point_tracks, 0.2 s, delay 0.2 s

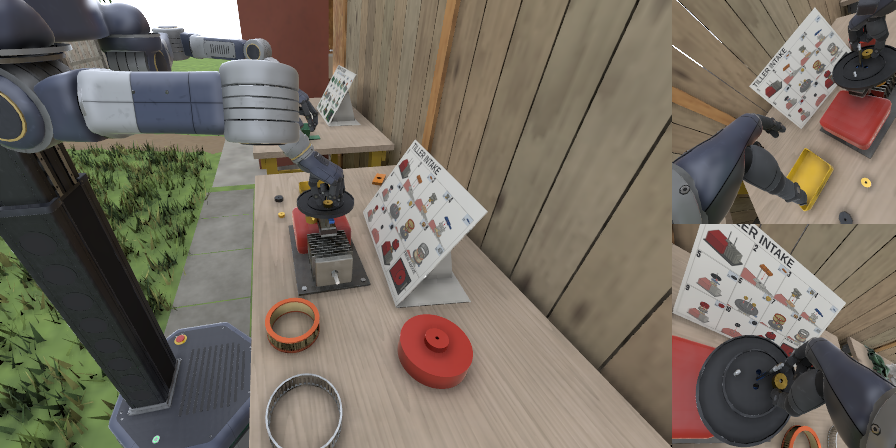R -21 -59 775, -2 82 57, 100 6 -6, 15, tips 15 26 124, 16 68 126, 6 44 71, -10 40 62, -21 40 56. L -129 -322 982, -1 83 56, -98 -14 18, 94, tips 15 7 124, 24 -102 125, 6 -101 125, -10 -40 66, -21 -39 59. Base. Camera 606, 1 -83 -56
0: (326.9, 156.1, 0.706)
1: (320.2, 199.7, 0.776)
2: (333.5, 200.5, 0.774)
3: (0.015, 0.026, 0.124)
4: (0.016, 0.068, 0.126)
5: (0.006, 0.044, 0.071)
6: (-0.010, 0.040, 0.062)
7: (-0.021, 0.040, 0.056)
10: (293.3, 84.9, 0.914)
11: (279.3, 123.3, 0.992)
12: (312.4, 126.0, 0.972)
13: (0.015, 0.007, 0.124)
14: (0.024, -0.102, 0.125)
15: (0.006, -0.101, 0.125)
16: (-0.010, -0.040, 0.066)
17: (-0.021, -0.039, 0.059)
base: (0.000, 0.000, 0.000)

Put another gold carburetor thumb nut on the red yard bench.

0: (326.7, 156.1, 0.708)
1: (322.6, 198.6, 0.782)
2: (330.7, 202.1, 0.768)
3: (0.015, 0.030, 0.125)
4: (0.015, 0.062, 0.125)
5: (0.006, 0.044, 0.074)
6: (-0.010, 0.040, 0.066)
7: (-0.021, 0.039, 0.059)
10: (293.3, 84.8, 0.914)
11: (279.4, 123.2, 0.992)
12: (312.3, 125.9, 0.972)
13: (0.015, 0.008, 0.125)
